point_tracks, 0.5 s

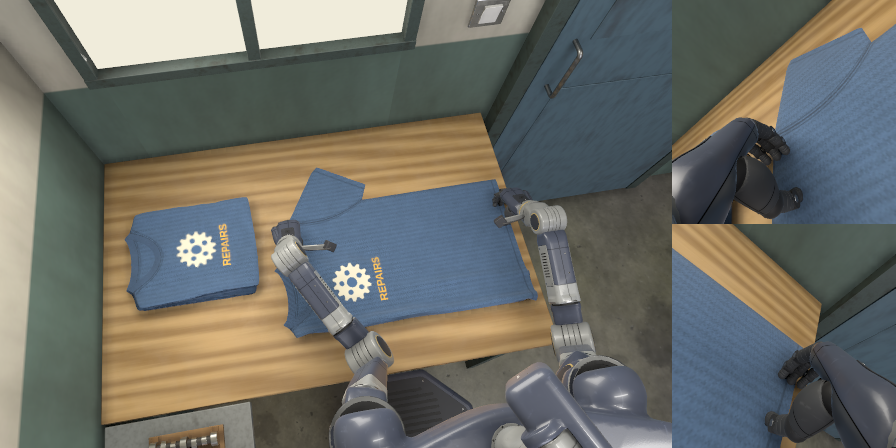R 483 -34 1431, -2 37 93, -17 -92 37, 45, tips 15 17 124, 21 77 126, 4 77 125, -12 78 122, -28 79 110. L -117 55 1384, -2 39 92, 17 91 -38, 45, tips 15 -17 124, 21 -77 126, 4 -77 125, -13 -77 122, -27 -80 110. Base. Camera 1314, 2 -39 -92
0: (514.3, 193.9, 1.320)
1: (502.8, 221.6, 1.419)
2: (496.3, 201.5, 1.443)
3: (0.015, 0.017, 0.124)
4: (0.021, 0.077, 0.126)
5: (0.004, 0.077, 0.125)
6: (-0.012, 0.078, 0.122)
7: (-0.028, 0.079, 0.110)
10: (291.2, 226.2, 1.273)
11: (295.5, 253.0, 1.371)
12: (292.4, 232.0, 1.396)
13: (0.015, -0.017, 0.124)
14: (0.021, -0.077, 0.126)
15: (0.004, -0.077, 0.125)
16: (-0.013, -0.077, 0.122)
17: (-0.027, -0.080, 0.110)
base: (0.000, 0.000, 0.000)

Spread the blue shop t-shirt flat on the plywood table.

0: (513.8, 194.5, 1.324)
1: (502.0, 221.0, 1.425)
2: (496.3, 203.2, 1.446)
3: (0.015, 0.021, 0.124)
4: (0.021, 0.073, 0.125)
5: (0.004, 0.073, 0.125)
6: (-0.012, 0.073, 0.122)
7: (-0.028, 0.077, 0.110)
10: (291.4, 227.0, 1.278)
11: (295.5, 252.9, 1.377)
12: (292.7, 234.2, 1.399)
13: (0.015, -0.022, 0.124)
14: (0.021, -0.072, 0.125)
15: (0.004, -0.073, 0.125)
16: (-0.013, -0.073, 0.122)
17: (-0.027, -0.077, 0.110)
